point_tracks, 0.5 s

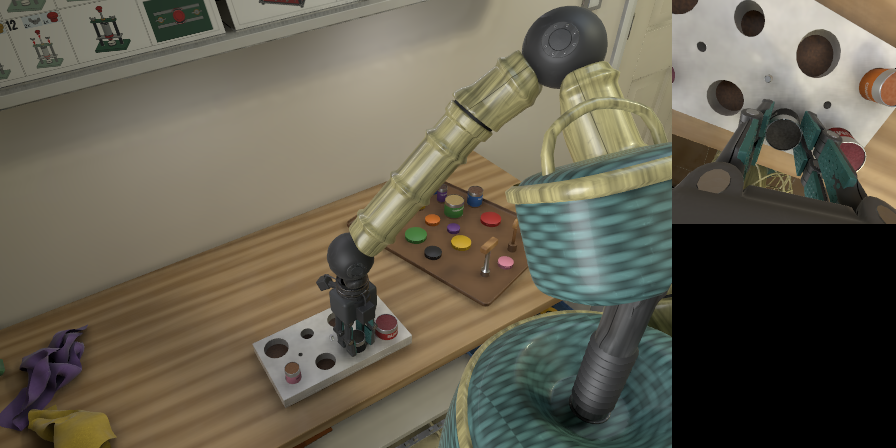R 42 237 1126, 6 77 63, 80 -42 43, 35. Camera 949, -7 -78 -63
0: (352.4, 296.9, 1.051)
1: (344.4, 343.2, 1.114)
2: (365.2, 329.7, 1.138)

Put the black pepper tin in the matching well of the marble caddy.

0: (352.4, 296.8, 1.051)
1: (341.0, 345.3, 1.111)
2: (368.5, 327.5, 1.142)
